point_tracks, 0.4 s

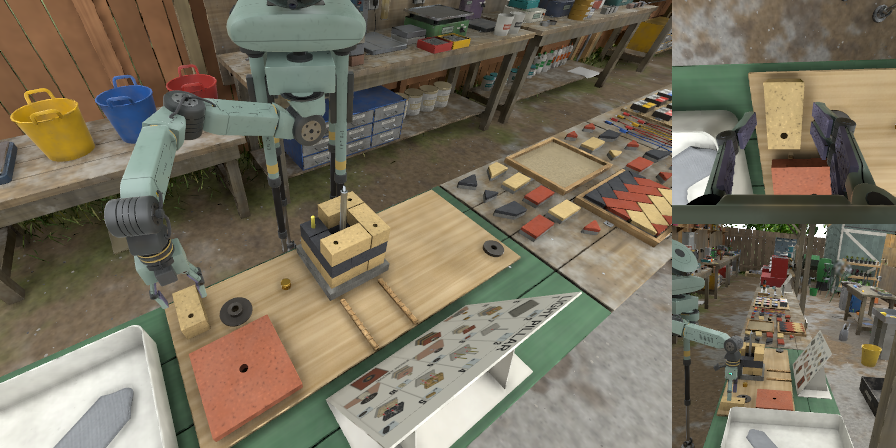R -354 161 716, -2 71 70, 87 -34 36, 70. Base. Camera 715, 1 -71 -70
0: (161.7, 260.4, 0.632)
1: (160.4, 301.5, 0.700)
2: (201.2, 285.0, 0.733)
base: (0.000, 0.000, 0.000)

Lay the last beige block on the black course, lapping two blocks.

0: (168.9, 272.1, 0.658)
1: (176.2, 307.1, 0.733)
2: (197.8, 298.0, 0.751)
